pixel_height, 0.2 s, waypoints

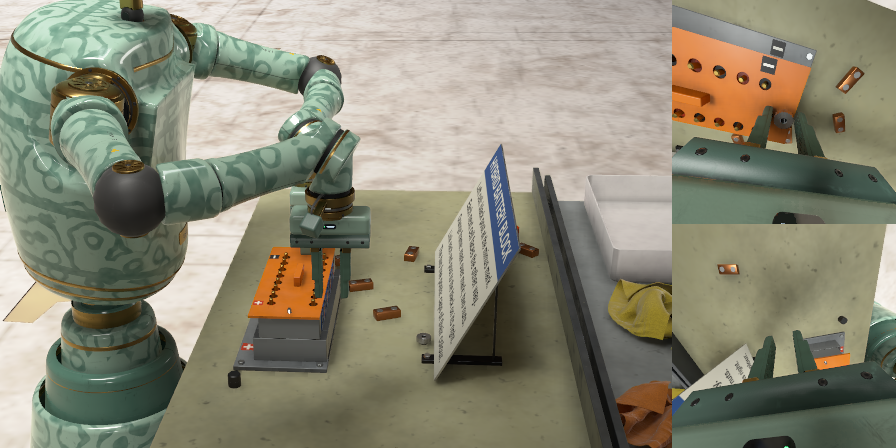R -18 662 1374, 0 100 1, -100 0 6, 26. L -67 769 1786, 0 100 -1, 6 1 100, 32. Base. Camera 875, -1 38 93, 100 2 0

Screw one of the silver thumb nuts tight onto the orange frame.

R331287213500501500500 L306243106500438501490 B500500501
